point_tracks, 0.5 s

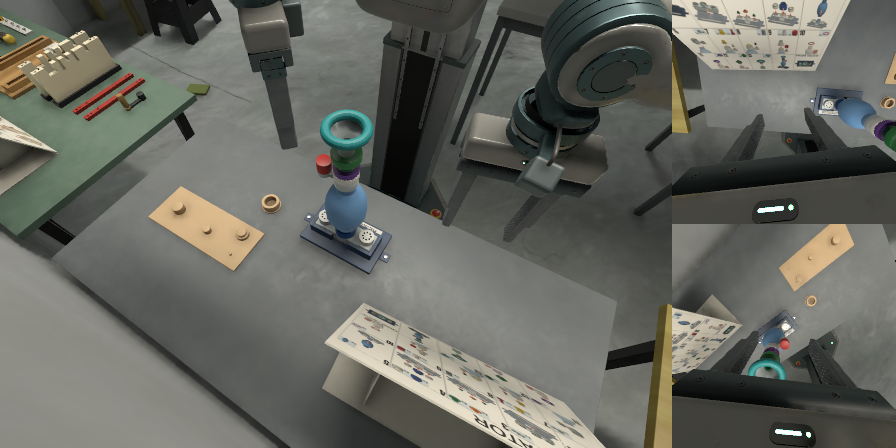R -81 -164 490, 3 51 86, -23 -83 51, 93. L 207 -1 464, 2 52 85, -95 -26 19, 75. Base. Camera 713, -2 -52 -86
0: (265.1, 35.9, 0.388)
1: (288.0, 141.5, 0.462)
2: (276.8, 92.5, 0.519)
10: (516.5, 166.7, 0.361)
11: (445.1, 213.9, 0.473)
12: (513.0, 231.0, 0.455)
base: (0.000, 0.000, 0.000)

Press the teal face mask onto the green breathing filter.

0: (203.8, 46.5, 0.465)
1: (231.5, 135.5, 0.540)
2: (227.2, 93.3, 0.596)
10: (516.7, 166.7, 0.361)
11: (445.3, 213.8, 0.473)
12: (513.2, 231.0, 0.455)
